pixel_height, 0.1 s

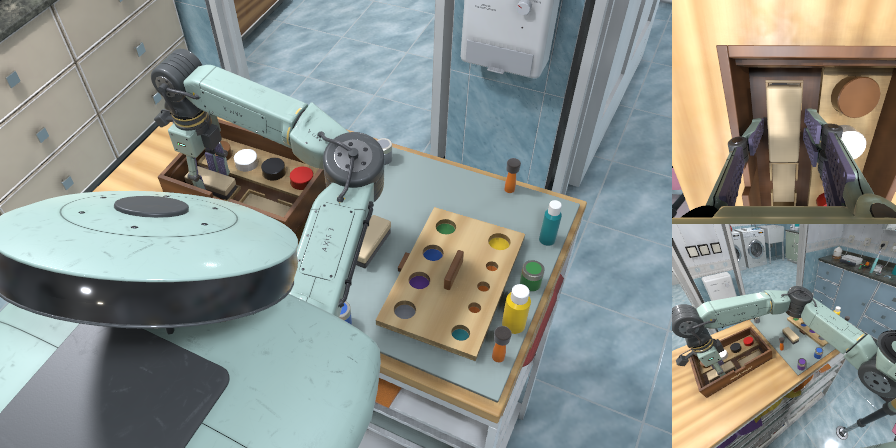R -326 948 968, 0 100 0, 46 0 89, 51. Base. Camera 997, -6 75 66, 100 8 0

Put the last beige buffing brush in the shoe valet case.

R208167074500498500500 B500500500
